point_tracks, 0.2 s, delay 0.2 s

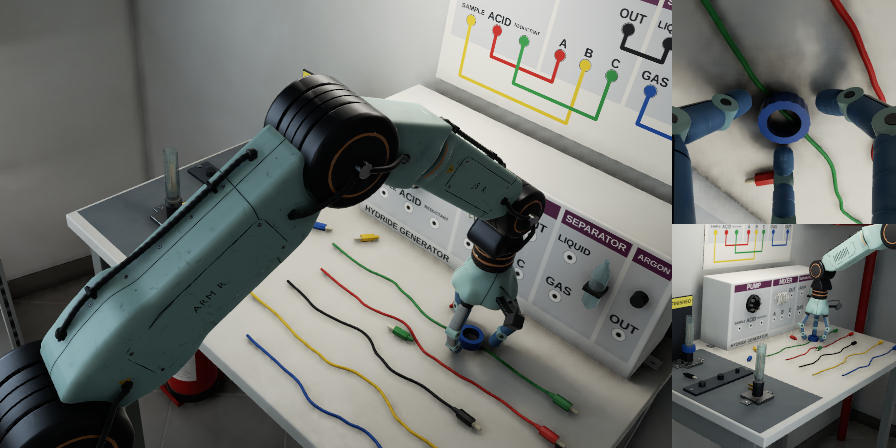R 210 169 1061, -7 79 61, -96 -21 16, 56, tips 0 -36 147, 31 18 147, -31 18 147. Base. Camera 1641, 8 -79 -61
0: (486.2, 274.4, 0.987)
1: (494.6, 337.6, 1.054)
2: (446.1, 325.9, 1.067)
3: (0.000, -0.036, 0.147)
4: (0.031, 0.018, 0.147)
5: (-0.031, 0.018, 0.147)
base: (0.000, 0.000, 0.000)

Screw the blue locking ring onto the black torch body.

0: (486.3, 274.1, 0.987)
1: (491.3, 336.4, 1.055)
2: (449.7, 326.4, 1.066)
3: (0.000, -0.030, 0.147)
4: (0.027, 0.015, 0.147)
5: (-0.026, 0.016, 0.147)
